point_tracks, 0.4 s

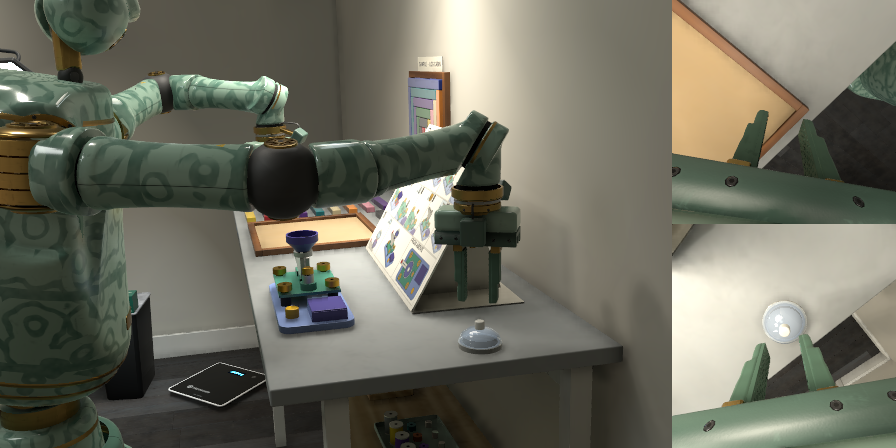R 200 96 1025, 5 97 22, 93 3 -35, 32. L -130 -59 1560, 6 97 22, -79 18 -58, 34. Base. Camera 414, -5 -97 -22
0: (476.3, 208.0, 0.999)
1: (458.5, 290.3, 1.034)
2: (495.8, 292.7, 1.015)
10: (269.9, 139.8, 1.533)
11: (263.8, 197.7, 1.544)
12: (284.9, 193.7, 1.576)
base: (0.000, 0.000, 0.000)

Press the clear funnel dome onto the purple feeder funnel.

0: (478.0, 229.5, 1.008)
1: (460.5, 310.3, 1.044)
2: (497.6, 313.0, 1.025)
10: (269.9, 139.8, 1.533)
11: (263.8, 197.8, 1.545)
12: (284.9, 193.7, 1.576)
